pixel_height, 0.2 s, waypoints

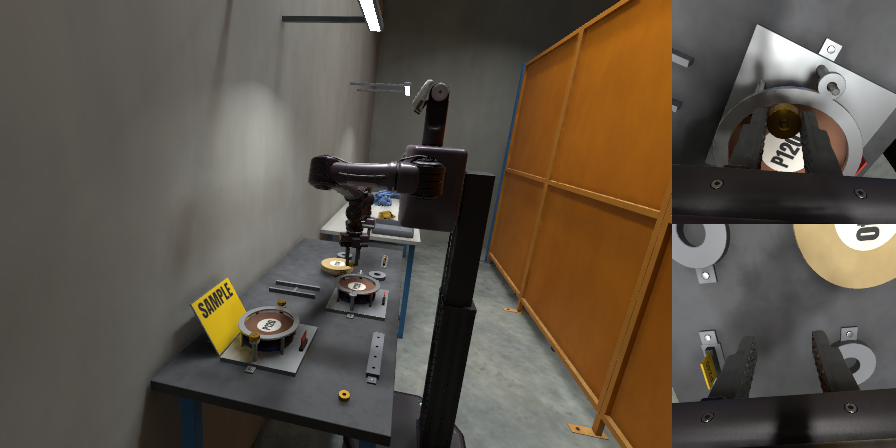R 158 488 1559, 0 100 0, -98 0 20, 46. L 99 492 1276, 0 100 -1, 99 0 15, 27. Base. Camera 624, 2 25 97, 100 -7 0

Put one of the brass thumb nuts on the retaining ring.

R360240136 L359261129501501500473 B500500500
